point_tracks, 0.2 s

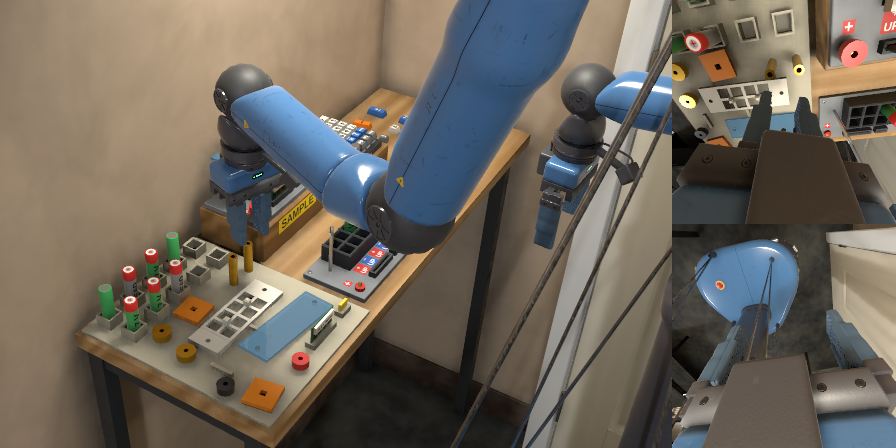R 338 -3 1326, -3 80 60, 58 -47 67, 94. L -125 8 1270, -2 80 60, 77 -37 52, 29. Base. Camera 876, 3 -80 -60
0: (573.5, 154.1, 1.255)
1: (542.2, 239.5, 1.288)
2: (572.9, 204.1, 1.364)
10: (245.9, 158.7, 1.198)
11: (262.7, 222.1, 1.283)
12: (234.9, 234.6, 1.257)
base: (0.000, 0.000, 0.000)

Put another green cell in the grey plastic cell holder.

0: (573.4, 154.1, 1.255)
1: (542.2, 239.5, 1.288)
2: (572.9, 204.1, 1.364)
10: (214.6, 168.4, 1.176)
11: (231.6, 231.7, 1.263)
12: (205.4, 246.4, 1.233)
